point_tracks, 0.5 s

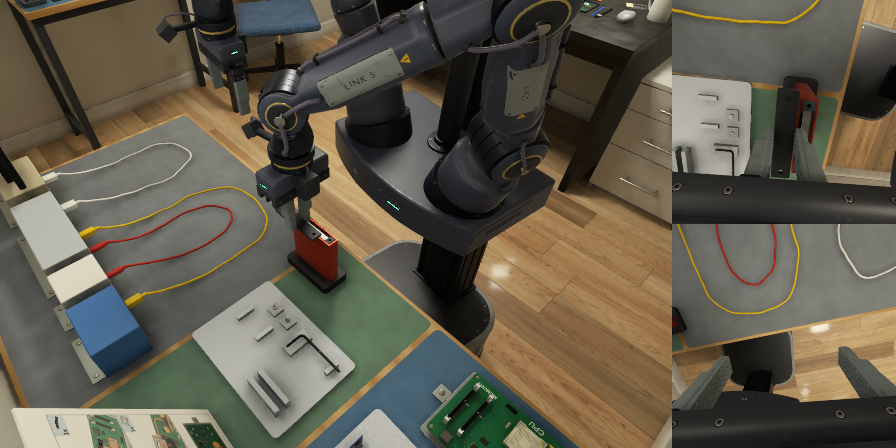R -208 -255 883, 1 69 72, -57 -59 57, 110. L -66 -10 767, 0 70 72, 73 -50 48, 20. Base. Camera 699, -1 -69 -72
0: (217.2, 32.7, 0.796)
1: (244.3, 108.3, 0.845)
2: (215.6, 79.9, 0.920)
10: (291.4, 161.7, 0.681)
11: (305.4, 211.7, 0.777)
12: (287.4, 223.2, 0.757)
base: (0.000, 0.000, 0.000)

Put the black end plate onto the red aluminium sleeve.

0: (217.3, 32.8, 0.796)
1: (244.3, 108.3, 0.845)
2: (215.6, 80.0, 0.920)
10: (301.4, 153.4, 0.694)
11: (309.9, 206.1, 0.785)
12: (301.1, 211.7, 0.776)
